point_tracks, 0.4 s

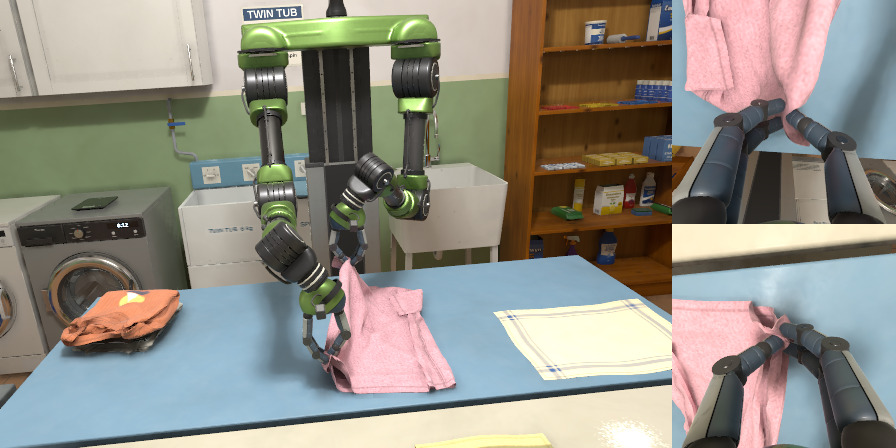R -19 258 951, 7 98 16, -99 8 -7, 0, tips 0 -8 144, 12 4 146, -12 4 146. L 35 91 1240, 6 95 31, -99 8 -6, 0, tips 0 10 146, 12 -7 146, -12 -6 147. Base. Camera 1458, -6 -95 -31
0: (321.0, 294.7, 0.932)
1: (330.4, 352.1, 0.952)
2: (320.4, 353.1, 0.951)
3: (0.000, -0.008, 0.144)
4: (0.012, 0.004, 0.146)
5: (-0.012, 0.004, 0.146)
10: (346.3, 213.7, 1.203)
11: (344.8, 258.3, 1.240)
12: (352.4, 257.6, 1.241)
13: (0.000, 0.010, 0.146)
14: (0.012, -0.007, 0.146)
15: (-0.012, -0.006, 0.147)
base: (0.000, 0.000, 0.000)

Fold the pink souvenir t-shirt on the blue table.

0: (326.0, 294.5, 0.932)
1: (335.4, 352.0, 0.951)
2: (325.4, 353.0, 0.950)
3: (0.000, 0.017, 0.130)
4: (0.012, -0.017, 0.135)
5: (-0.012, -0.016, 0.135)
10: (364.3, 212.8, 1.207)
11: (357.6, 257.1, 1.242)
12: (365.2, 257.2, 1.244)
13: (0.000, -0.018, 0.129)
14: (0.012, 0.013, 0.136)
15: (-0.012, 0.016, 0.135)
